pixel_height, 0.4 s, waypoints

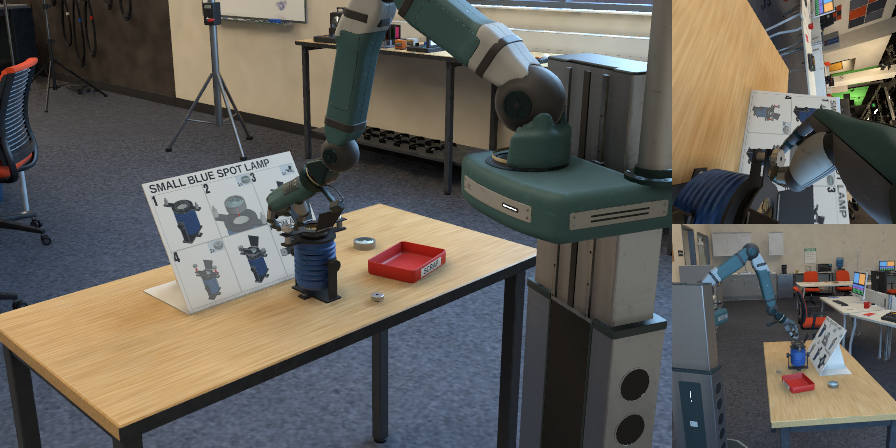R -115 566 1709, -1 84 54, -100 0 -1, 11, tips 15 29 124, 15 66 125, 7 44 65. Base. Camera 745, -1 31 95, 100 2 0

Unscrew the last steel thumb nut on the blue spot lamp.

R287225179486512500505t501497500i500503500m500500502 B500500500
